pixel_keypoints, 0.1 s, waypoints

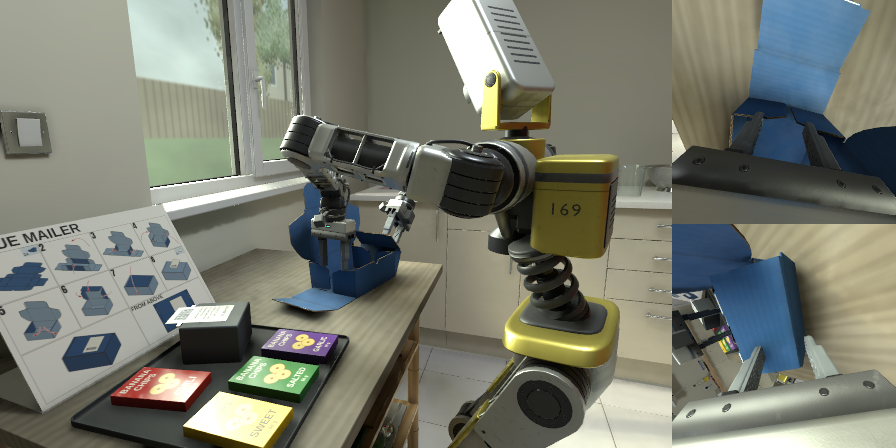R 164 53 1254, -41 83 -38, 44 55 71, 56. L -5 106 1075, 2 98 21, -81 -10 57, 55. Base. Camera 403, -3 -98 -20

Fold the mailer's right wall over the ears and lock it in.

R557484469536525479544540478 L497498501486560503511567497 B500500500
